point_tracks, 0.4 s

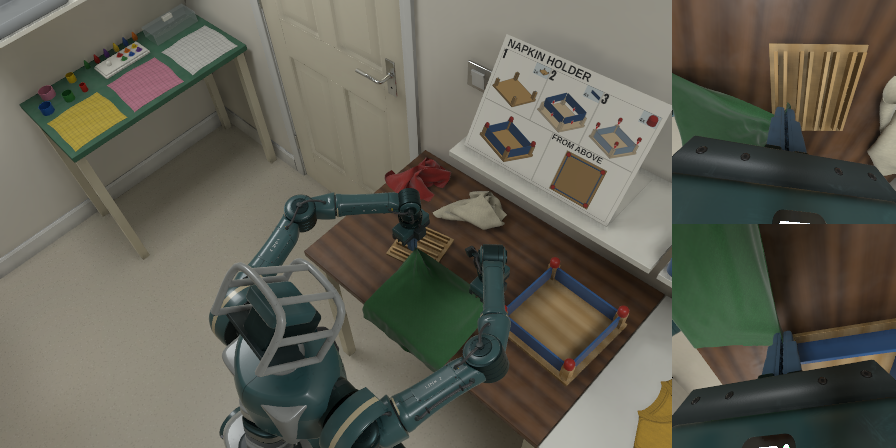R 421 208 1712, 14 60 78, 73 -60 33, 2. L 231 65 1864, 14 60 78, 73 -60 33, 2. Base. Camera 2369, -14 -61 -78
0: (489.3, 274.5, 1.618)
1: (484.1, 300.3, 1.708)
2: (489.2, 295.3, 1.715)
10: (409.7, 220.2, 1.770)
11: (413.9, 242.1, 1.868)
12: (408.9, 246.6, 1.861)
base: (0.000, 0.000, 0.000)

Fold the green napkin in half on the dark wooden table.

0: (490.1, 273.8, 1.619)
1: (484.9, 299.6, 1.710)
2: (490.1, 294.5, 1.717)
10: (410.4, 219.5, 1.772)
11: (414.4, 241.5, 1.870)
12: (409.9, 245.6, 1.863)
